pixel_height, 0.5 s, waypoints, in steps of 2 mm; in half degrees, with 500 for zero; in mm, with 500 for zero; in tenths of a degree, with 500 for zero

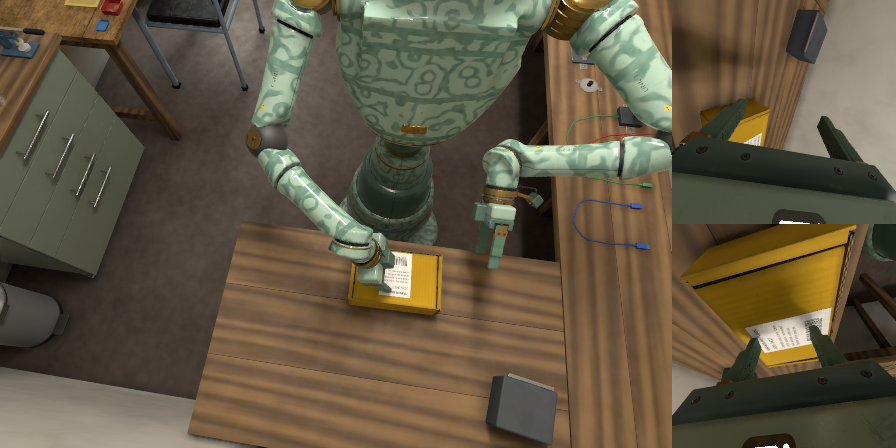R 102 942 244, 43 90 -10, 15 4 99, 68. L 315 854 262, -11 58 -81, -9 -81 -57, 100. Base. Camera 1893, -2 93 37, 100 3 0

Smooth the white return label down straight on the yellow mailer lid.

R385272476500501500500 L486254519500501500500 B500500500
